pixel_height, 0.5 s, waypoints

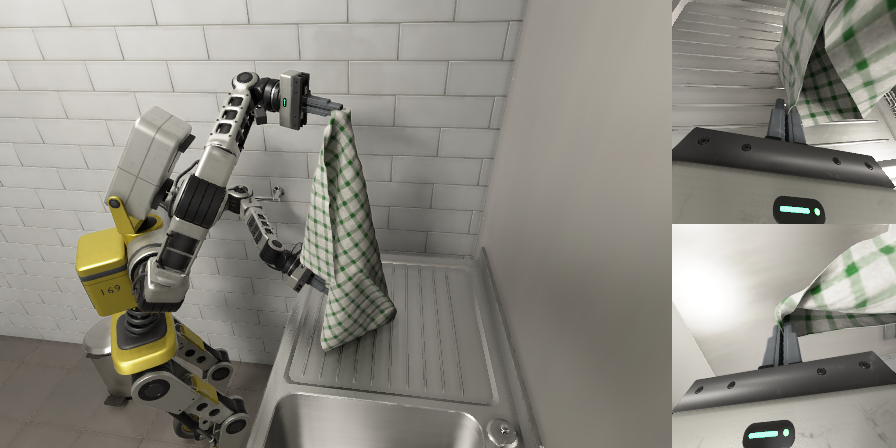R -6 241 808, 93 14 -35, -13 99 5, 3. L -41 804 870, 82 49 -30, -36 2 -93, 2. Camera 881, -1 54 84, 100 3 0

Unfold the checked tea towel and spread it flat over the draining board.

R359126616492490502497 L339258151517500485498
